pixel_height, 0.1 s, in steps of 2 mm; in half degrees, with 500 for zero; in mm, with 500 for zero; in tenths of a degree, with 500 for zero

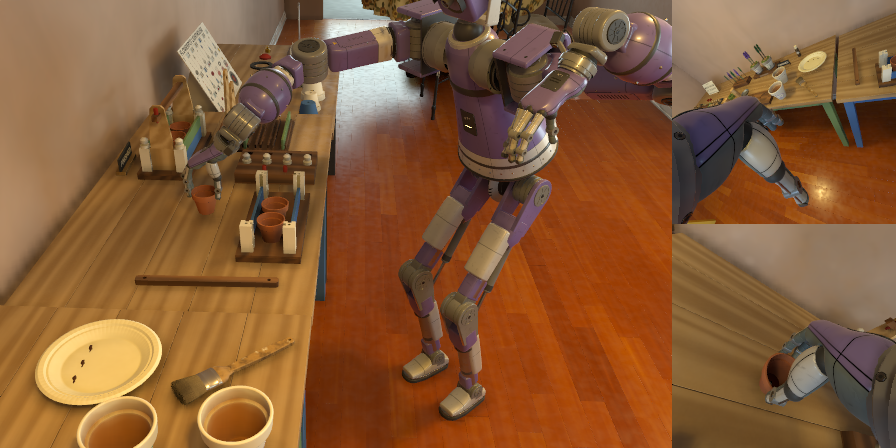R -323 778 1405, 0 100 0, -98 0 21, 58, tips 17 14 127, 25 86 127, 2 88 126, -13 99 122. L 356 471 1036, 0 100 0, 83 0 55, 96, tips 15 12 123, 21 -106 124, 4 -106 125, -13 -107 122. Base. Camera 1663, 1 53 85, 100 -1 0

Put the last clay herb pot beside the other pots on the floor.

R207188446500500500485t500517498i499491500m500491499r500500500 L531144596 B500500500
